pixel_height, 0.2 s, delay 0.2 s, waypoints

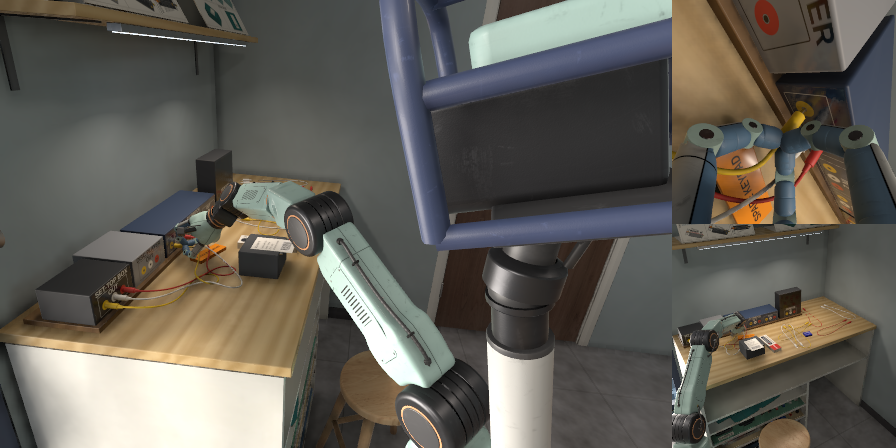R -395 525 1015, -68 69 25, -23 -53 81, 1, tips 0 -10 133, 4 3 130, -8 6 134. Base. Camera 569, 3 39 92, 100 -7 0

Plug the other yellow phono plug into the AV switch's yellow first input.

R180245043500500500502t500515489i486492488m519489482 B499500500
